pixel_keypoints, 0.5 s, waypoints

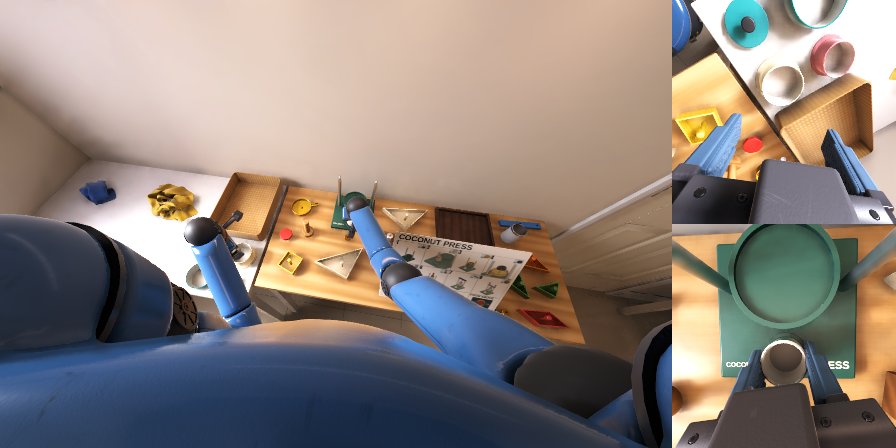R 75 -27 1000, 0 14 99, 100 0 0, 46. L -366 71 775, -14 23 96, -67 -74 8, 94. Base. Camera 913, 0 -50 -87

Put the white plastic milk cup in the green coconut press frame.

R518484510509492509521492509 B500500500
